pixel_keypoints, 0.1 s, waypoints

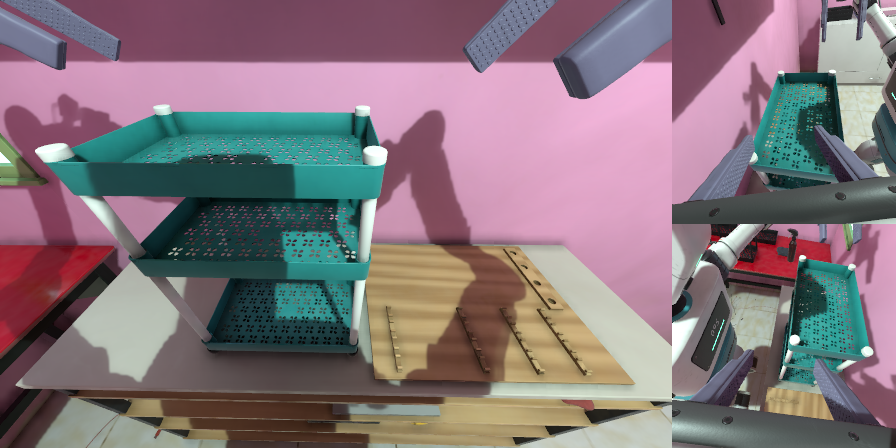R 116 -106 137, -64 58 50, 1 -64 77, 90. L -261 -182 227, 79 32 52, 24 62 -75, 90. Base. Head 0 40. Camera 518, 0 -77 -64

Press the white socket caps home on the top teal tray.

done
